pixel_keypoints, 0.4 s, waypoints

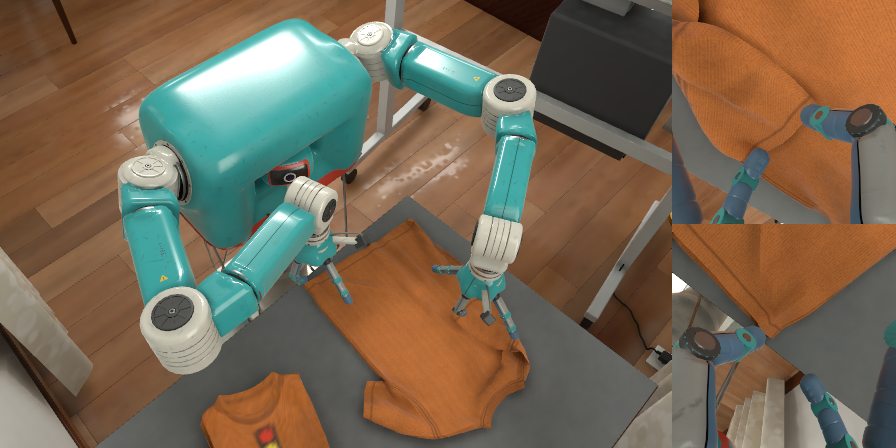R -41 89 1133, 0 58 81, -74 54 -39, 40, tips 0 -26 123, 95 0 110, 0 27 123, -95 0 110. L 259 151 1120, 0 59 80, -75 54 -39, 36, tips 0 25 123, 96 0 108, 0 -25 124, -95 0 110. Base. Camera 1841, 0 -59 -81

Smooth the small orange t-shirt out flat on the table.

R476514500489555499467579501t500500500i502500498m500499500r498500498 L644587536623645534639622531i499500500m500500500r497500497 B500500500
